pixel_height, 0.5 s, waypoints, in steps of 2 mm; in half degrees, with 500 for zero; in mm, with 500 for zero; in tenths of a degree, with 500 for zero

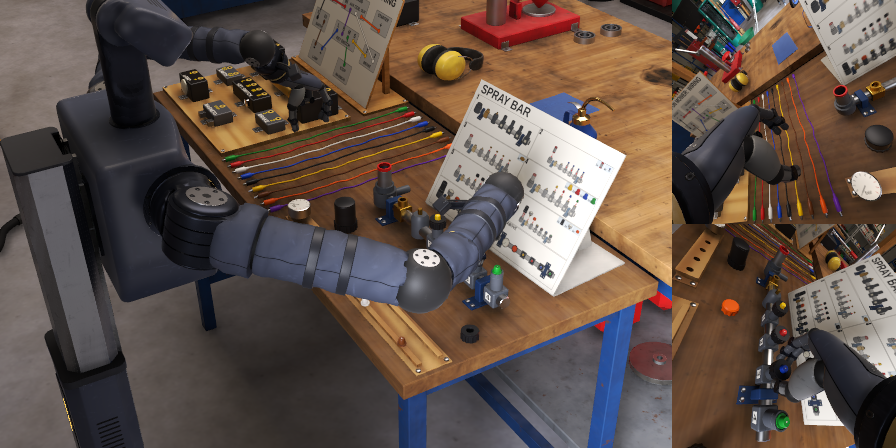R 219 1034 1453, 0 100 -1, -9 1 100, 26, tips 15 26 124, 24 67 125, 6 66 125, -10 40 61, -21 39 55. L -103 923 1823, 0 100 0, -80 0 -60, 60, tips 15 -9 124, 24 -84 125, 6 -85 126, -10 -40 66, -21 -39 60. Base. Camera 1985, -3 55 84, 100 5 0

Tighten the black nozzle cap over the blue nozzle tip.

R475252475500590500485t503523493i498490497m500491496r500501497l500501498 L309119531500500500499t500500500i500500500m500500500r500500500l499500499 B500500500
